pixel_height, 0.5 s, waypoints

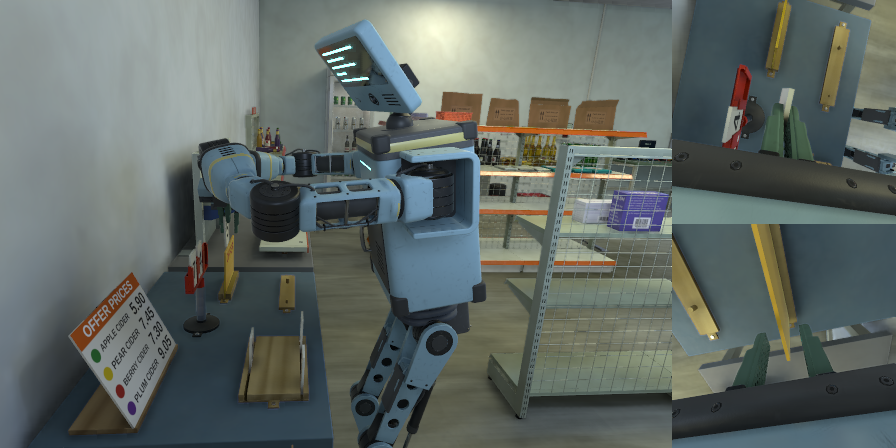R -348 420 1412, -1 100 0, -99 -1 -11, 35. L -293 308 1149, -4 88 47, 100 -1 9, 4. Base. Camera 619, 1 26 96, 100 -4 0

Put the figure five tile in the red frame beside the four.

R228228200500500500500 L201214311501500501496
